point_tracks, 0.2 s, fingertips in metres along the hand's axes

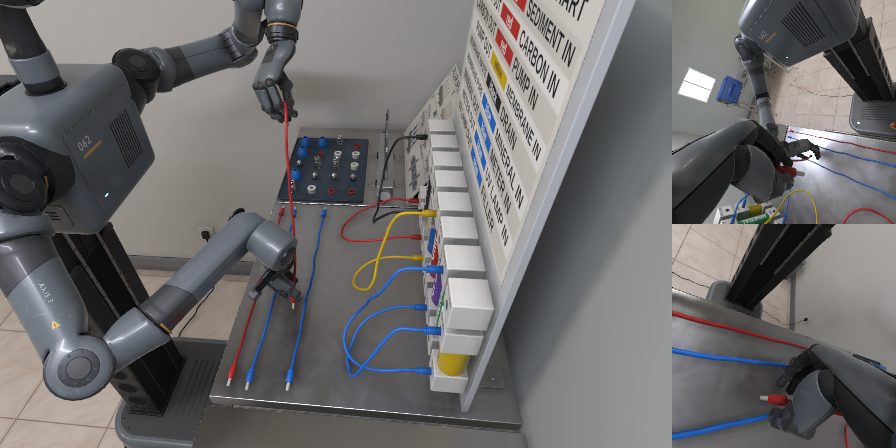R -104 160 956, 46 66 59, -65 -20 74, 29, tips 17 25 123, 26 70 125, 6 70 125, -15 70 121. L -105 -237 879, 37 76 53, 61 -64 47, 3, tips 16 -40 123, 25 -61 125, 6 -58 125, -13 -51 120. Base. Camera 791, -3 -74 -67
0: (260.6, 260.6, 0.885)
1: (296.3, 295.6, 0.938)
2: (284.4, 288.9, 0.974)
3 thumb: (0.017, 0.025, 0.123)
4 index: (0.026, 0.070, 0.125)
5 middle: (0.006, 0.070, 0.125)
6 ring: (-0.015, 0.070, 0.121)
10: (258.7, 56.6, 0.815)
11: (289.1, 108.7, 0.884)
12: (281.8, 114.3, 0.873)
13 thumb: (0.016, -0.040, 0.123)
14 index: (0.025, -0.061, 0.125)
15 middle: (0.006, -0.058, 0.125)
16 ring: (-0.013, -0.051, 0.120)
base: (0.000, 0.000, 0.000)

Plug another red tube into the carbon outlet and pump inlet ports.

0: (260.6, 260.6, 0.885)
1: (296.4, 295.5, 0.938)
2: (284.4, 288.8, 0.974)
3 thumb: (0.017, 0.024, 0.123)
4 index: (0.025, 0.070, 0.125)
10: (258.6, 56.5, 0.814)
11: (288.5, 109.1, 0.883)
12: (282.2, 113.8, 0.874)
13 thumb: (0.019, -0.057, 0.116)
14 index: (0.024, -0.048, 0.119)
15 middle: (0.006, -0.052, 0.121)
16 ring: (-0.013, -0.051, 0.119)
